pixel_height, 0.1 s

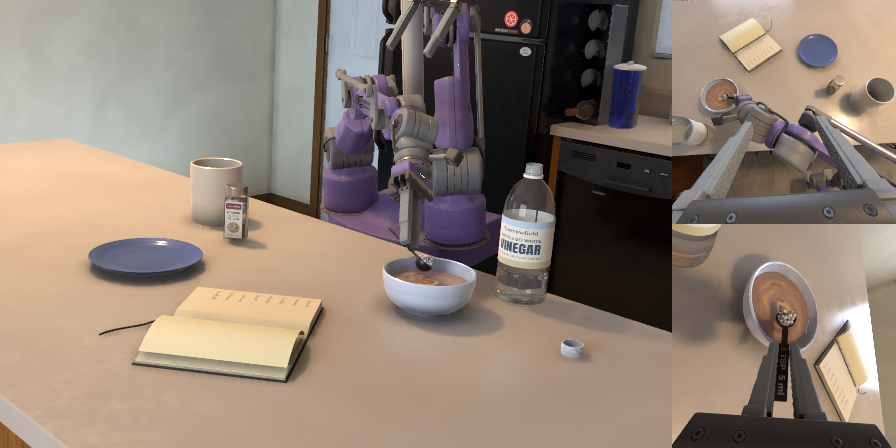R 146 429 1454, -5 66 -75, -62 -61 -50, 14. L 146 125 1698, -45 81 -39, -72 -6 70, 80. Camera 517, 1 27 96, 100 -5 0

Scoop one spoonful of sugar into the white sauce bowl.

R409239091498495518486 L410045393
